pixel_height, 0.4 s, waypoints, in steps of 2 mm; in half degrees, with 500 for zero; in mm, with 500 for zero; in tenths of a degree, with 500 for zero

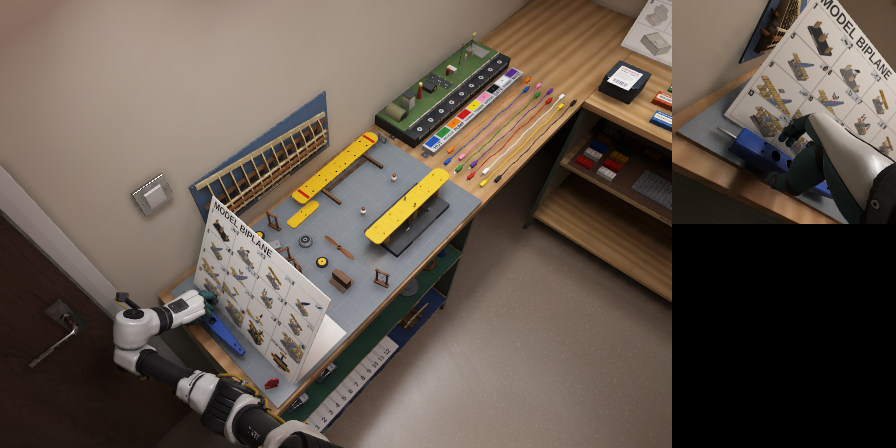R -401 1156 522, 15 98 14, 68 -21 70, 49, tips 15 15 125, 24 79 126, 6 79 126, -10 40 66, -21 39 60. Base. Camera 2071, -3 82 57, 100 4 0

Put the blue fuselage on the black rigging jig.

R205314444500501500499t500500500i500500500m500500500r500500500l500500500 B500500500
